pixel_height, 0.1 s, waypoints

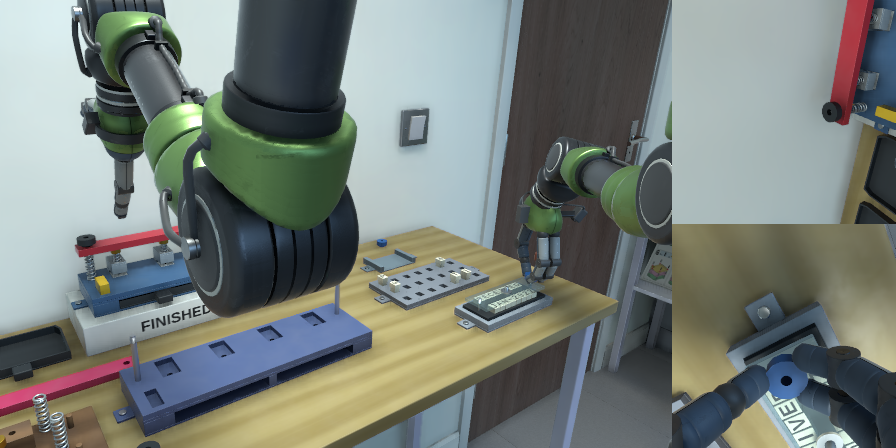R 374 414 906, 0 100 -1, 21 -1 -98, 13, tips 0 -16 145, 12 13 146, -12 14 146. L -312 169 724, -48 55 68, 32 83 -45, 126, tips 0 75 145, 12 -74 147, -12 -74 147. Base. Camera 471, 1 34 94, 100 -2 0

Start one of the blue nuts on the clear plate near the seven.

R531272056502510500488t500515494i500490496m500489496 L108157303 B500499500
